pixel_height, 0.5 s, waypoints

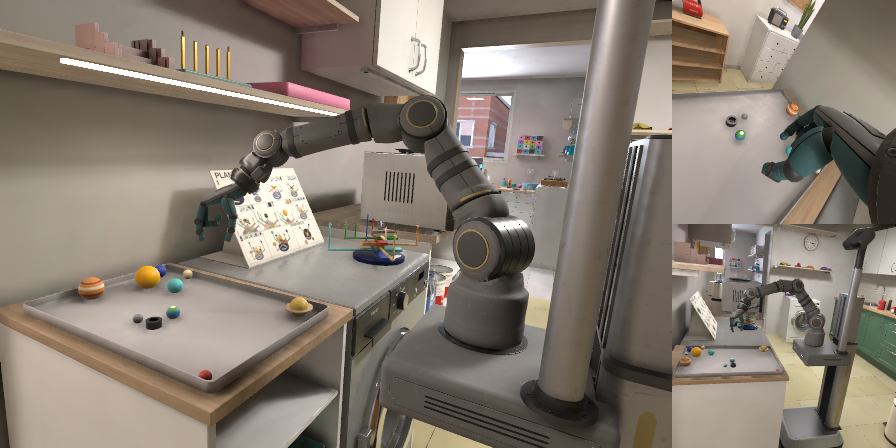R -240 190 817, 0 98 -20, -100 0 0, 26, tips 13 12 104, 13 65 106, 6 36 62. Base. Camera 348, 1 18 98, 100 -5 0

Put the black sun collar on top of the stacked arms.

R152295061503466501499t500500500i500500500m500500500 B500500500
